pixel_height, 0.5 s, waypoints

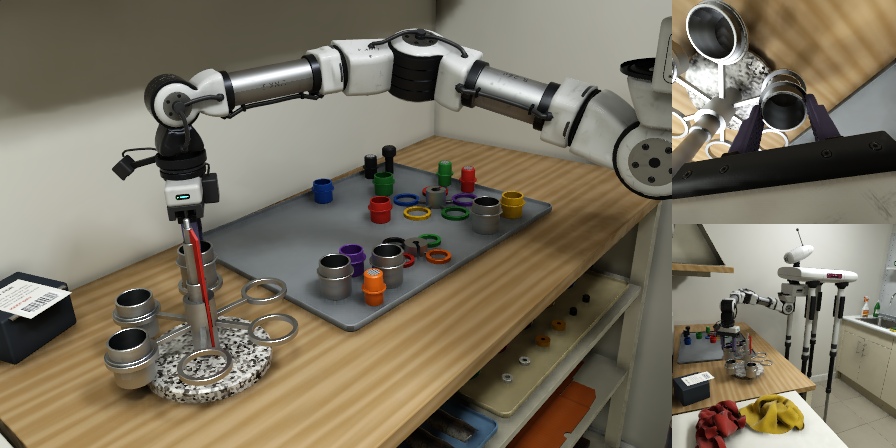R -230 415 844, 0 100 -1, -16 1 99, 50. Base. Camera 541, -2 41 91, 100 5 0

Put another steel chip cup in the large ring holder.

R196254118500500500489 B500500500
